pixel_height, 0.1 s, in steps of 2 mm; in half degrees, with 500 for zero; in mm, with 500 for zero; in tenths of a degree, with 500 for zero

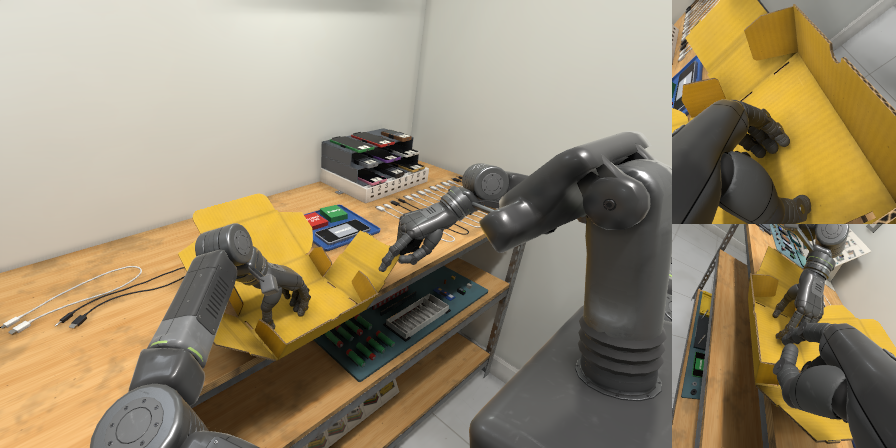R 157 456 683, -24 97 -5, -93 -24 -28, 0, tips 32 78 95, 29 110 121, 5 40 64, -10 38 59, -22 37 55. L -87 547 627, -1 100 0, -75 0 -66, 53, tips 16 -13 124, 20 -81 125, 4 -82 125, -12 -84 122, -27 -82 111. Base. Camera 1384, 1 47 88, 100 -3 0

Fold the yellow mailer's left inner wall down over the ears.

R386248480504485491500t501500499i500500500m500500500r500500500l500501499 L284324410496501502503t500501500i501499501m500499501r500500500l499496498 B500500500
